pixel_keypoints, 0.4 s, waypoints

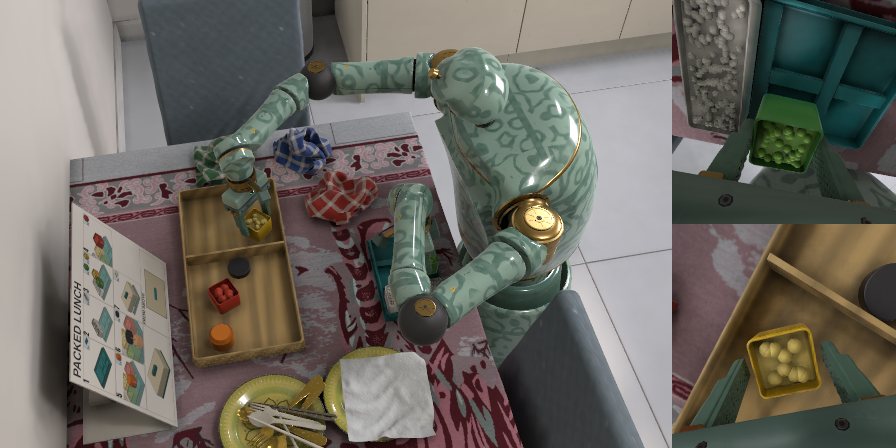R -192 -9 2018, 16 69 70, -59 64 -49, 70. L 198 74 1909, 21 57 79, -17 -78 61, 54. Base. Camera 1629, -1 -61 -79

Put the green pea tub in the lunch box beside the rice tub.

R407441501431477501407513501 L580507506583535504590570507 B500500500
